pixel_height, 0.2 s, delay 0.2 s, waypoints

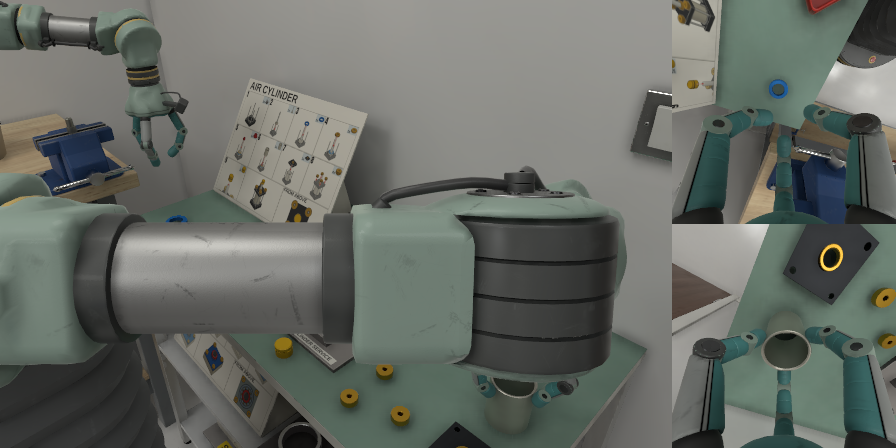R 218 497 443, 0 100 0, -67 0 75, 52, tips 0 -31 146, 31 18 147, -30 18 147. L -381 386 973, 0 100 -1, 2 -1 -100, 37, tips 0 34 145, 20 -11 143, -20 -11 143. Base. Camera 566, -1 50 86, 100 3 0

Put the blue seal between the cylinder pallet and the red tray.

R514381068500499500485t500508498i485494496m515495496 L166167144501518500525t500506502i514491504m486492504 B500501500
